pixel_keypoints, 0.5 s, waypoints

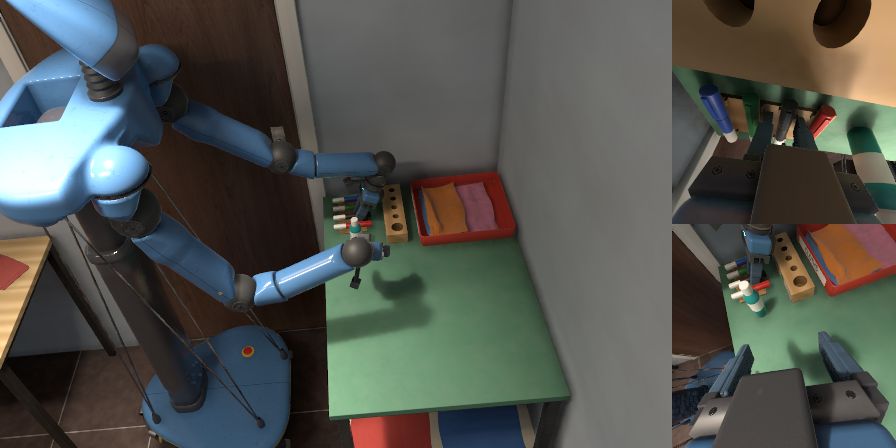R 94 73 1771, 19 1 98, 98 3 -19, 94. L 76 -34 2064, -32 69 65, 3 69 -72, 31. Base. Camera 2217, -11 -71 -69

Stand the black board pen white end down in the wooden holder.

R526539500 L535445501522490502521478499 B500500500
